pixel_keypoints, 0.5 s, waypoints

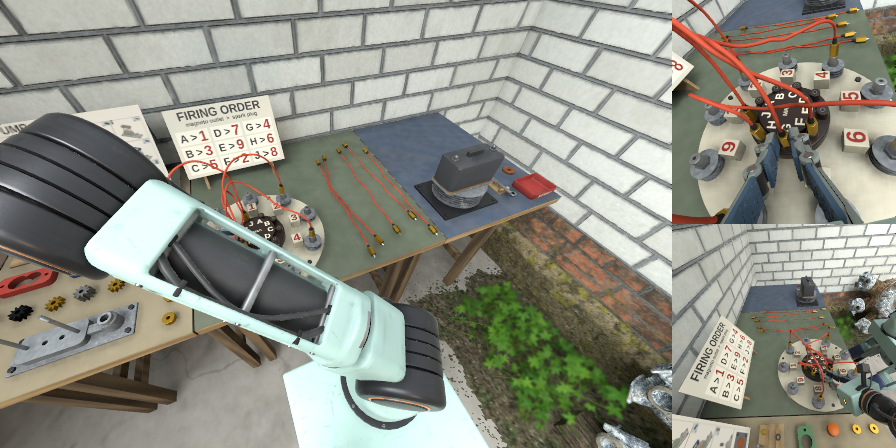R -289 34 639, 57 2 82, 68 56 -48, 17. Base. Camera 589, 0 -65 -76

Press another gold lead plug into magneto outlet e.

R333519479381510485390525478 B500500500
